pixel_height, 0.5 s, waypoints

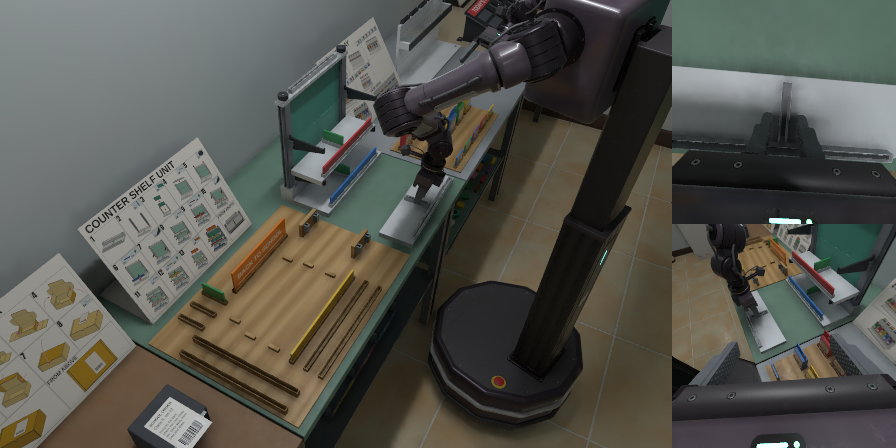R 436 824 1574, -66 54 -52, -62 0 79, 110. L 253 1096 1272, -15 99 8, 48 0 88, 29. Base. Camera 1137, 0 69 72, 100 0 0

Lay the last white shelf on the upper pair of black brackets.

R477065313 L418199026500500500471 B500500500
